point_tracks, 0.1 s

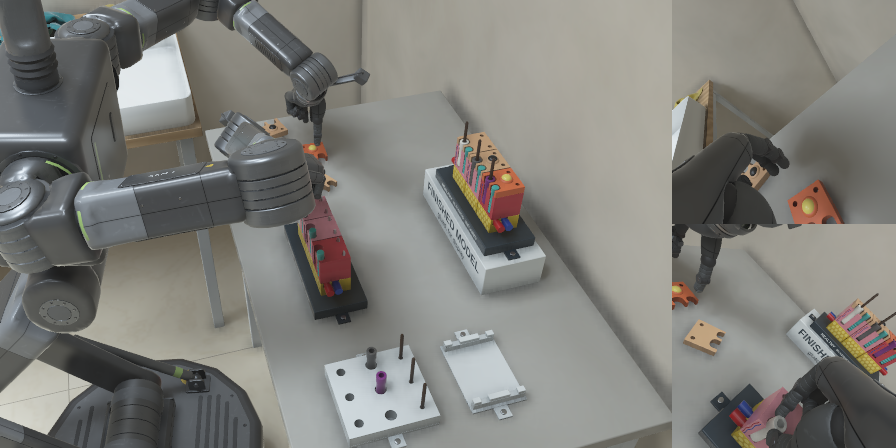R -64 -44 1398, 3 72 69, 86 -37 35, 4, tips 16 33 124, 16 60 126, 7 45 63, -10 42 56, -22 42 51. L -50 -212 1649, 1 74 67, 23 66 -72, 72, tips 15 -3 124, 24 -90 126, 7 -90 125, -10 -40 66, -22 -39 59. Base. Camera 1037, -1 -73 -68
0: (296.4, 148.8, 1.315)
1: (295.2, 201.8, 1.393)
2: (306.6, 197.1, 1.402)
3: (0.016, 0.033, 0.124)
4: (0.016, 0.060, 0.126)
5: (0.007, 0.045, 0.063)
6: (-0.010, 0.042, 0.056)
7: (-0.022, 0.042, 0.051)
10: (310.7, 79.9, 1.568)
11: (316.6, 139.1, 1.616)
12: (308.0, 115.5, 1.682)
13: (0.015, -0.003, 0.124)
14: (0.024, -0.090, 0.126)
15: (0.007, -0.090, 0.125)
16: (-0.010, -0.040, 0.066)
17: (-0.022, -0.039, 0.059)
base: (0.000, 0.000, 0.000)

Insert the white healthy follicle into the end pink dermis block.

0: (296.4, 148.7, 1.314)
1: (296.3, 201.3, 1.394)
2: (305.7, 197.5, 1.401)
3: (0.017, 0.041, 0.122)
4: (0.017, 0.052, 0.123)
5: (0.007, 0.045, 0.062)
7: (-0.021, 0.042, 0.051)
10: (310.6, 80.0, 1.568)
11: (316.5, 139.2, 1.616)
12: (308.1, 115.5, 1.682)
17: (-0.021, -0.040, 0.058)
